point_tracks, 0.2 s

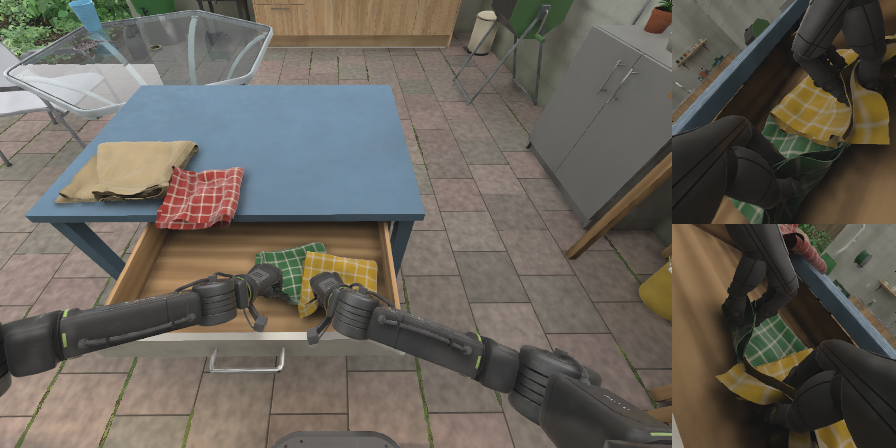R -36 173 683, -7 53 85, -47 -77 44, 0, tips 12 29 105, 17 42 105, 2 41 106, -11 38 102, -23 40 92. L -140 157 697, 8 53 84, -47 77 -44, 0, tips 13 -31 105, 15 -44 106, 3 -42 106, -11 -39 103, -23 -74 92. Base. Head 0 50. Camera 1337, 0 -64 -77
0: (321.2, 278.5, 0.581)
1: (321.4, 301.4, 0.678)
2: (317.5, 293.8, 0.687)
3: (0.012, 0.029, 0.105)
4: (0.017, 0.042, 0.105)
5: (0.002, 0.041, 0.106)
6: (-0.011, 0.038, 0.102)
7: (-0.023, 0.040, 0.092)
10: (261.5, 269.1, 0.596)
11: (273.7, 293.0, 0.693)
12: (278.4, 285.7, 0.702)
13: (0.013, -0.031, 0.105)
14: (0.015, -0.044, 0.106)
15: (0.003, -0.042, 0.106)
16: (-0.011, -0.039, 0.103)
17: (-0.023, -0.074, 0.092)
base: (0.000, 0.000, 0.000)
head: (0.000, 0.871)

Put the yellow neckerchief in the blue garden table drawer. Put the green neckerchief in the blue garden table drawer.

0: (321.2, 279.5, 0.586)
1: (321.7, 302.6, 0.682)
2: (317.9, 295.1, 0.691)
3: (0.015, 0.055, 0.095)
4: (0.016, 0.027, 0.098)
5: (0.004, 0.033, 0.102)
10: (262.9, 269.7, 0.600)
11: (274.2, 293.7, 0.696)
12: (278.8, 286.4, 0.705)
13: (0.015, -0.054, 0.095)
14: (0.016, -0.030, 0.100)
15: (0.004, -0.034, 0.102)
16: (-0.010, -0.038, 0.102)
17: (-0.023, -0.075, 0.091)
head: (-0.003, 0.871)
